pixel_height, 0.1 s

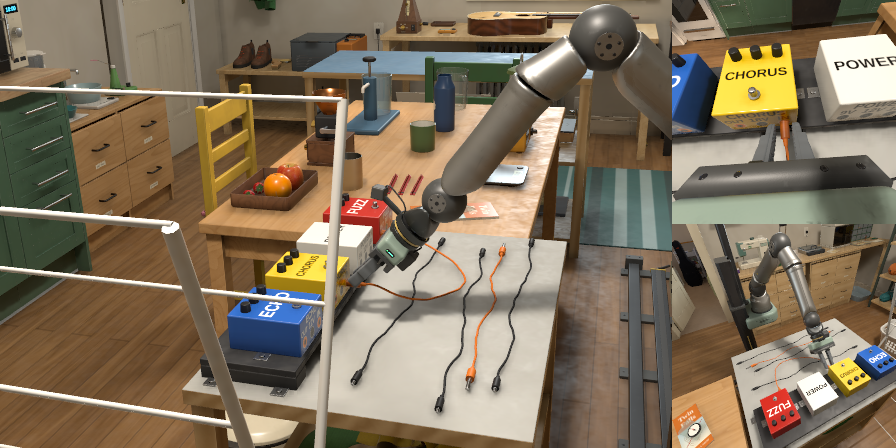R 17 642 1397, -67 71 22, 31 0 95, 23. Base. Camera 712, -1 36 93, 100 4 0

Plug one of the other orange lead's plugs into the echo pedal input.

R368267093500487500500
